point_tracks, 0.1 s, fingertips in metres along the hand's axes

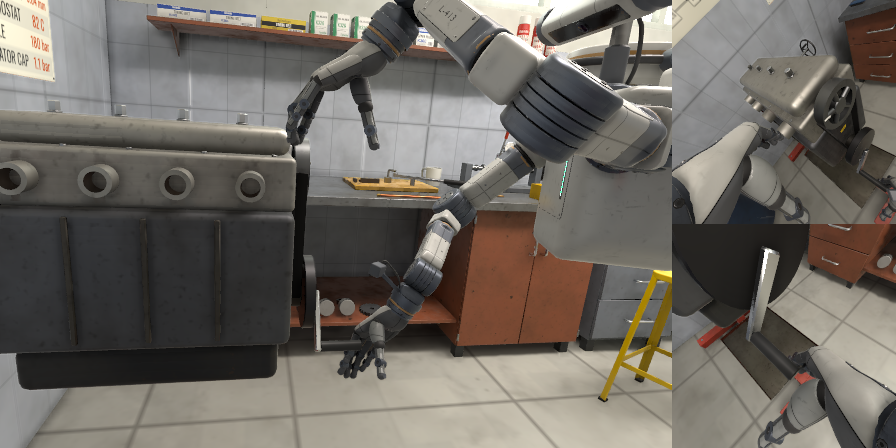R 50 289 804, -26 86 -45, -59 23 78, 96, tips 15 -12 123, 21 105 124, 4 105 125, -12 105 122, -27 101 104. L -1 -128 618, -7 97 23, 98 10 -16, 96, tips 15 12 123, 21 -106 124, 4 -106 125, -13 -107 122, -28 -104 102. Camera 1075, 7 -97 -23
0: (373.7, 312.0, 0.858)
1: (380.4, 371.9, 0.759)
2: (342.9, 368.9, 0.849)
3 thumb: (0.015, -0.012, 0.123)
4 index: (0.021, 0.105, 0.124)
5 middle: (0.004, 0.105, 0.125)
6 ring: (-0.012, 0.105, 0.122)
7 little: (-0.027, 0.101, 0.104)
10: (339.6, 53.6, 0.590)
11: (372.4, 141.2, 0.609)
12: (297.0, 135.6, 0.627)
13 thumb: (0.015, 0.012, 0.123)
14 index: (0.021, -0.106, 0.124)
15 middle: (0.004, -0.106, 0.125)
16 ring: (-0.013, -0.107, 0.122)
17 little: (-0.028, -0.104, 0.102)

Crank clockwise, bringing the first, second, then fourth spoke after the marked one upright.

0: (396.3, 311.2, 0.867)
1: (405.9, 370.2, 0.768)
2: (366.1, 367.5, 0.858)
3 thumb: (0.015, -0.013, 0.123)
5 middle: (0.004, 0.106, 0.125)
6 ring: (-0.012, 0.107, 0.122)
7 little: (-0.029, 0.105, 0.102)
10: (339.7, 53.3, 0.590)
11: (372.5, 140.9, 0.609)
12: (297.1, 135.3, 0.627)
